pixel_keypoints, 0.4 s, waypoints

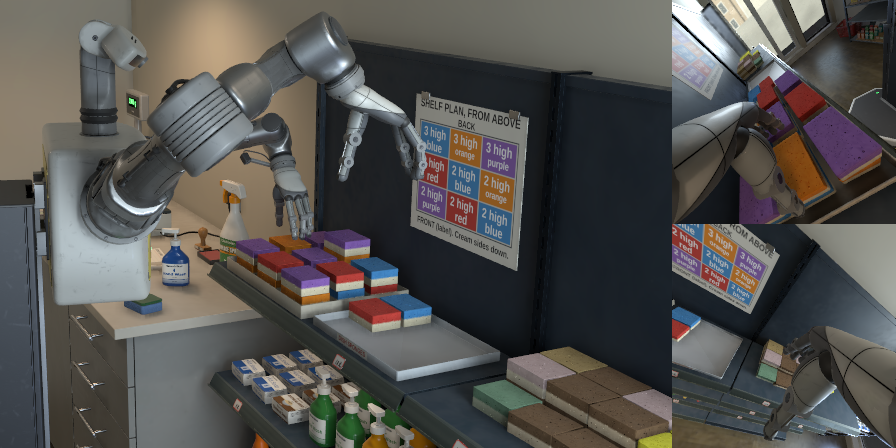R 66 -85 1614, -3 97 25, 95 -5 30, 104, tips 9 -10 133, 25 112 135, 7 113 135, -11 113 131. L -120 11 2463, -3 97 25, -46 -23 86, 104, tips 9 12 132, 25 -114 134, 7 -114 134, -11 -115 131. Base. Camera 733, 3 -97 -25

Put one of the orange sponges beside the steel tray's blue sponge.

R543309500504422500575418500 L451455504440517502460535505t500494501i500504501m500502500r500506501 B500500500
